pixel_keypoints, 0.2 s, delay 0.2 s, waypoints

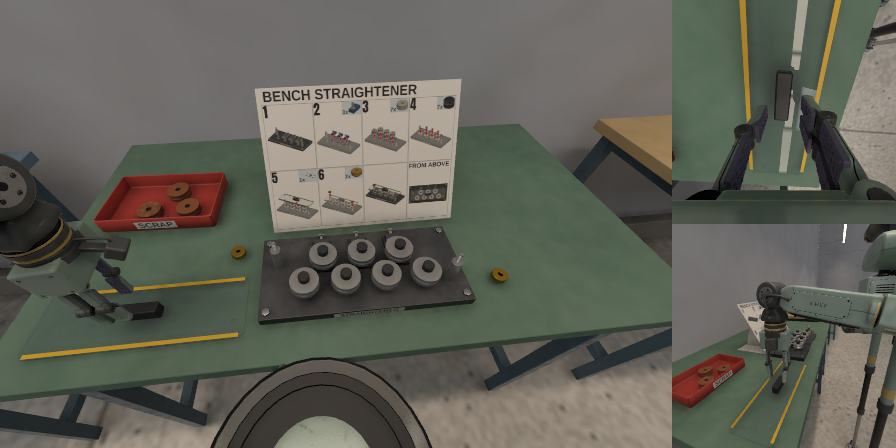R -361 125 456, 0 66 75, 18 74 -65, 40. Base. Head -7 49. Camera 496, 0 -66 -75

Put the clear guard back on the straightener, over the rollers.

R232554513290590510276641510 B500500500
